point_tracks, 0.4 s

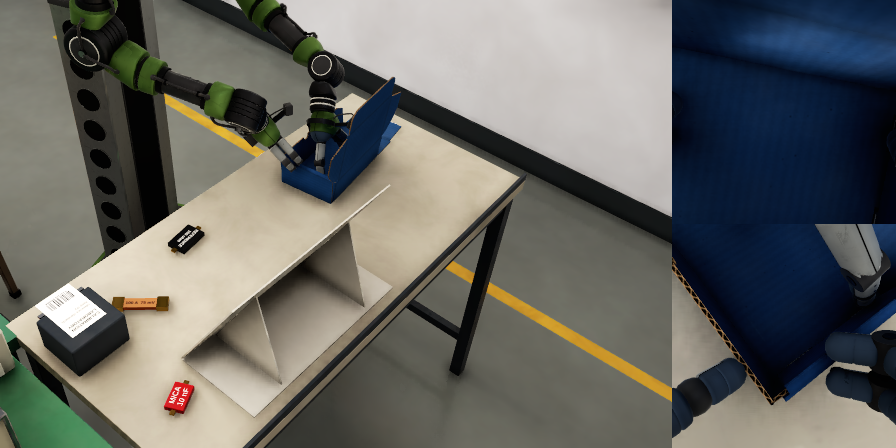R -107 -153 1808, 51 54 67, 44 51 -74, 43, tips 0 -30 129, 12 30 130, -12 31 131. L 0 -135 1853, 24 84 48, -44 54 -72, 126, tips 0 75 144, 12 -69 146, -12 -77 144. Base. Camera 2012, 5 -72 -69
0: (260.7, 126.5, 1.727)
1: (284.5, 152.4, 1.831)
2: (295.1, 164.3, 1.784)
3: (0.000, -0.030, 0.129)
4: (0.012, 0.030, 0.130)
5: (-0.012, 0.031, 0.131)
10: (322.8, 122.4, 1.795)
11: (321.6, 182.3, 1.800)
12: (348.0, 152.9, 1.905)
13: (0.000, 0.075, 0.144)
14: (0.012, -0.069, 0.146)
15: (-0.012, -0.077, 0.144)
base: (0.000, 0.000, 0.000)

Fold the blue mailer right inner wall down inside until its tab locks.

0: (260.8, 132.6, 1.741)
1: (284.4, 158.0, 1.845)
2: (294.9, 170.1, 1.798)
4: (0.012, 0.031, 0.130)
10: (320.5, 125.8, 1.801)
11: (319.6, 184.3, 1.808)
12: (344.2, 158.0, 1.907)
13: (0.000, 0.075, 0.143)
14: (0.012, -0.069, 0.147)
15: (-0.012, -0.049, 0.152)
